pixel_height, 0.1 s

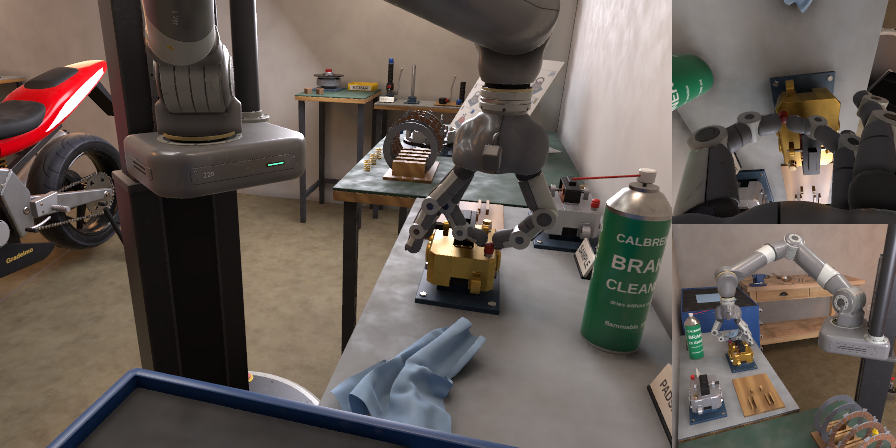R 208 271 637, 1 100 0, -90 1 43, 5, tips 0 -15 158, 30 95 176, 0 13 161, -30 95 176. Base. Camera 357, 0 36 93, 100 -1 0

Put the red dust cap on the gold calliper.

R487249077501500501495t500526481i500500500m500461467r500499500 B500500500
